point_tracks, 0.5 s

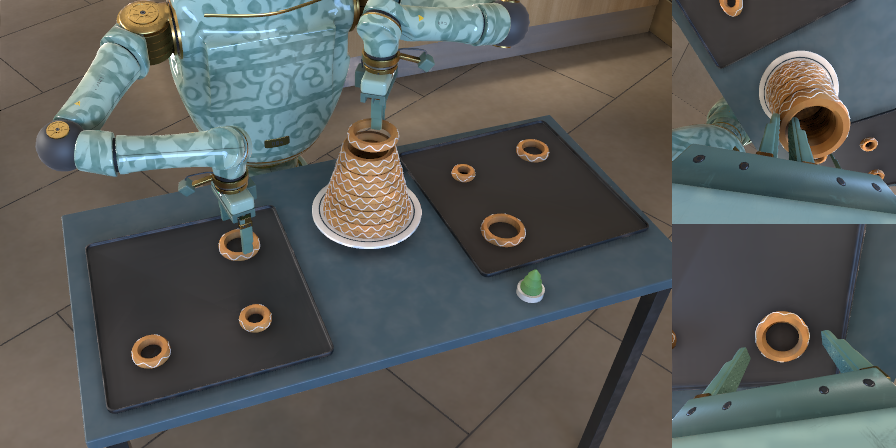R -200 13 1508, -1 73 68, -47 -60 64, 100. L 82 -204 1468, 0 73 68, -27 66 -70, 13. Base. Camera 1084, 0 -73 -68
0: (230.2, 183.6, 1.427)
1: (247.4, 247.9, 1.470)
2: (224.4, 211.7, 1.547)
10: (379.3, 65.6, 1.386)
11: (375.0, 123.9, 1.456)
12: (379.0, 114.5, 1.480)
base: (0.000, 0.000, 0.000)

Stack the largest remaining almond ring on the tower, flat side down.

0: (230.4, 183.5, 1.427)
1: (247.6, 247.8, 1.470)
2: (224.5, 211.6, 1.547)
10: (376.3, 67.3, 1.388)
11: (372.1, 124.6, 1.460)
12: (375.5, 116.8, 1.479)
